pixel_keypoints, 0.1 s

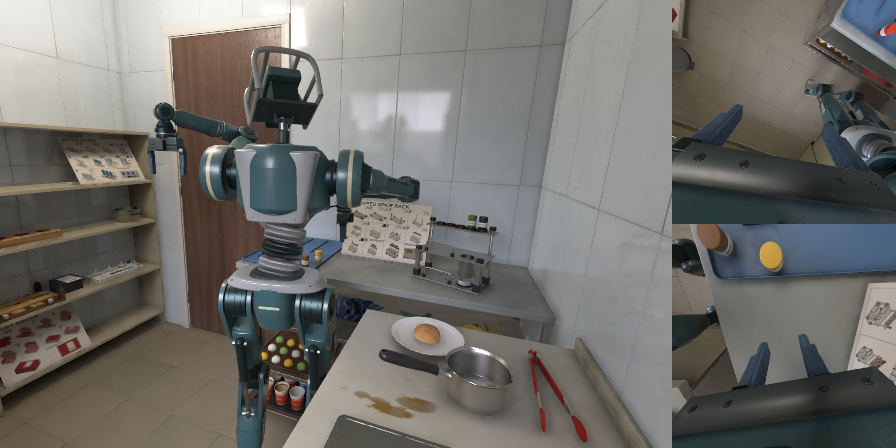R 32 62 1491, -3 98 21, 17 -20 96, 41. L -618 -194 1220, -3 98 22, 99 6 -12, 110. Base. Camera 519, 3 -98 -22

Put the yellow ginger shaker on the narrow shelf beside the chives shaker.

R497484508495526509497521508 L330370500349421500317419500 B500500500
